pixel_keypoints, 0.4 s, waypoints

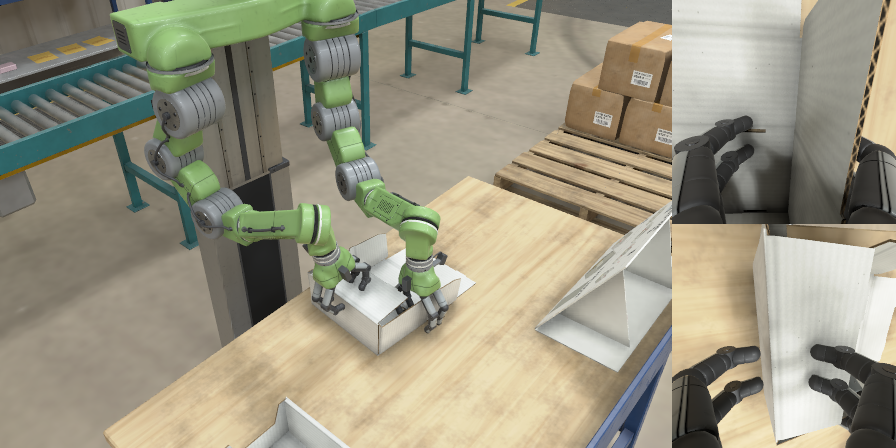R 25 164 1382, 29 65 70, 70 -64 31, 49, tips 19 -30 131, 18 34 132, -18 34 132, -18 -30 131. L 194 214 1427, 7 83 55, 66 38 -65, 70, tips 18 43 145, 18 -43 145, -18 -43 145, -18 43 145. Base. Camera 1839, -5 -82 -57

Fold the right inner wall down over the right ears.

R495560500500621501519594499t500500500i500497499m500498499r500501499 L581579508597654505566625509t500500500i500498501m500498501r500499500 B500500500
